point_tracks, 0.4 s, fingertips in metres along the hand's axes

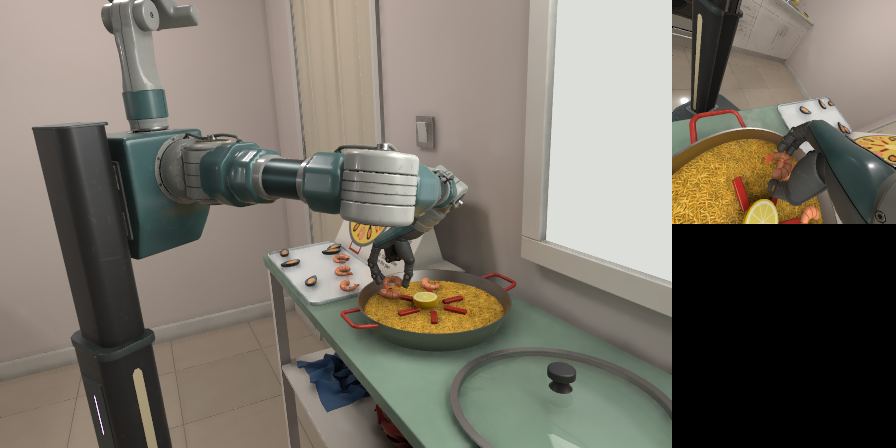R 118 116 1001, 6 96 27, -83 -10 54, 42, tips 15 18 125, 24 74 126, 6 76 125, -10 41 60, -21 41 54. Base. Camera 475, -7 -96 -27
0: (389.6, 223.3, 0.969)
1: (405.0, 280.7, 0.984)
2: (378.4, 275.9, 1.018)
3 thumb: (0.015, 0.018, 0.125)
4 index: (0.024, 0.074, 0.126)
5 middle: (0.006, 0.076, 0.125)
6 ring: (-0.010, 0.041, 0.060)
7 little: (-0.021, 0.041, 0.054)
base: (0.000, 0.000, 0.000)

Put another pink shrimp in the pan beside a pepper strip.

0: (418.3, 236.0, 0.887)
1: (428.9, 298.9, 0.902)
2: (410.3, 291.9, 0.938)
3 thumb: (0.015, 0.025, 0.124)
4 index: (0.024, 0.071, 0.125)
5 middle: (0.006, 0.072, 0.125)
